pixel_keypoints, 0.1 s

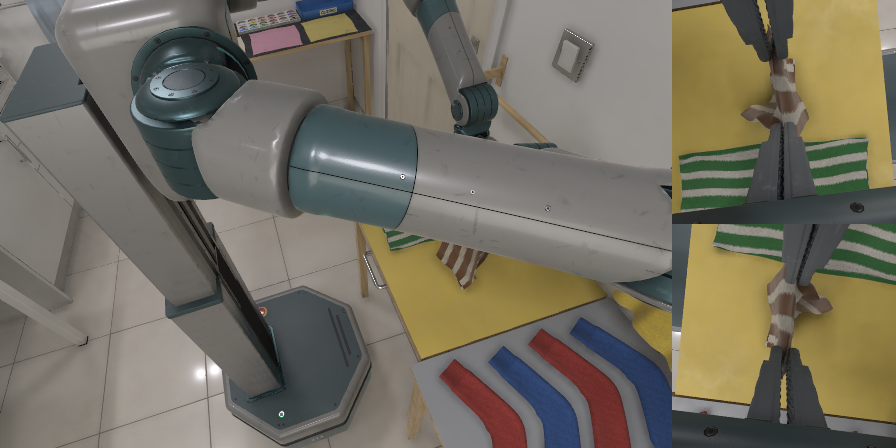R 332 32 829, 5 50 87, 95 -28 11, 7. L 307 -37 888, 15 75 65, -95 28 -11, 2. Base. Camera 1641, -9 -63 -77

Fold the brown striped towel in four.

R665469479639517481653510482 L629403479622469482628467481 B500500500
